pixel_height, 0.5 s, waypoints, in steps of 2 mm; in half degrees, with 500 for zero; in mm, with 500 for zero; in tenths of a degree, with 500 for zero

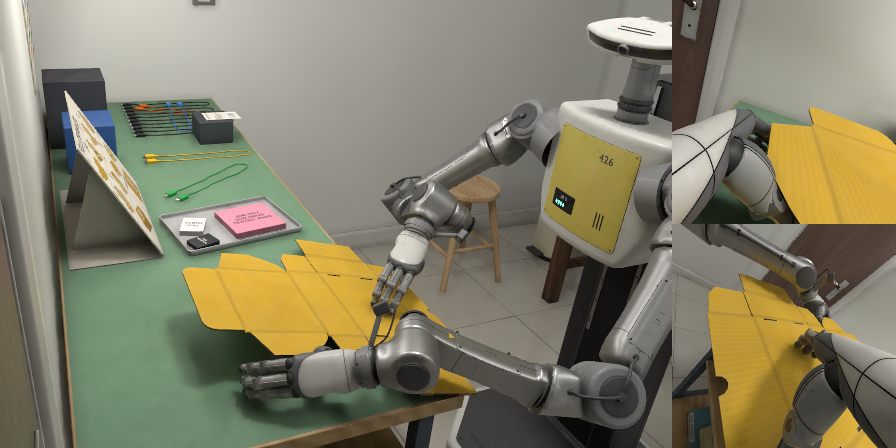R 175 722 1105, -24 96 -14, -35 -21 -91, 104, tips 6 -39 114, 25 142 112, 6 142 112, -11 144 108. L -48 679 835, -60 51 62, 76 14 63, 104, tips 9 10 133, 25 -112 135, 6 -113 135, -11 -113 131. Base. Camera 1510, 3 44 90, 100 -7 0

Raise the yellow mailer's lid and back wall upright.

R395302394512500484500t500500500 L278353424509502502500t500500500i500500500m500500501 B500500500
